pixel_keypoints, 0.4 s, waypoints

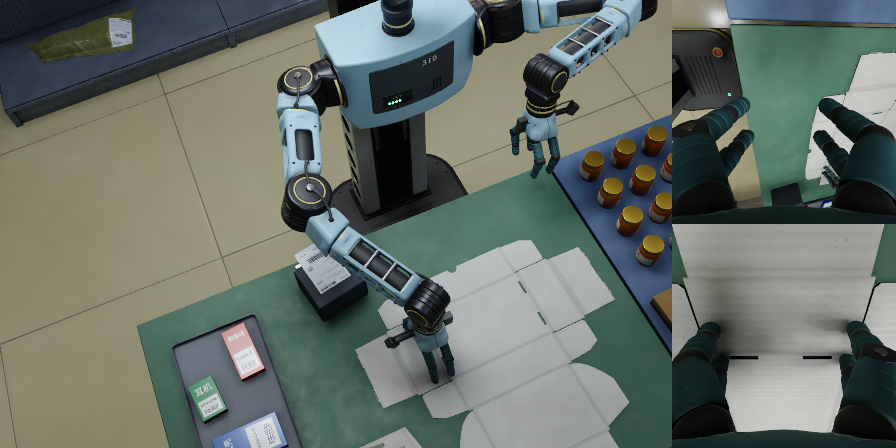R 193 259 1651, 11 50 86, -40 -77 50, 112, tips 19 -67 131, 19 66 131, -19 67 131, -19 -67 131. L 428 -142 1709, 6 69 72, 34 66 -67, 63, tips 19 40 131, 19 -39 131, -19 -39 131, -19 39 131. Base. Camera 2368, -12 -49 -86

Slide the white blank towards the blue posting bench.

R610596527623670526596593525t500501501i500499500m500499500r500503502 L701336500705421499684383501t500500500i500500500m500500500r500500500 B500500500
